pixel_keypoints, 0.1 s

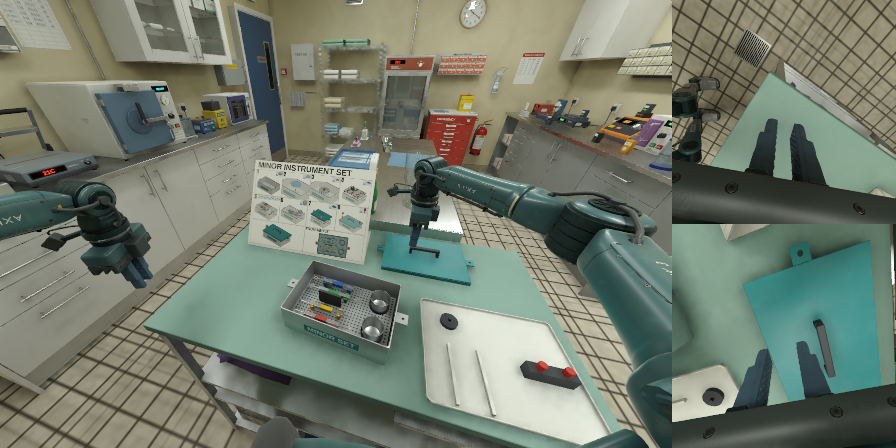R 229 43 661, 0 83 56, 34 -52 78, 28. L -446 126 516, 0 82 57, -11 -56 82, 16. Base. Camera 517, 0 -83 -56

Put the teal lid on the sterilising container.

R596466538587524537587510535 L278519500 B500500500
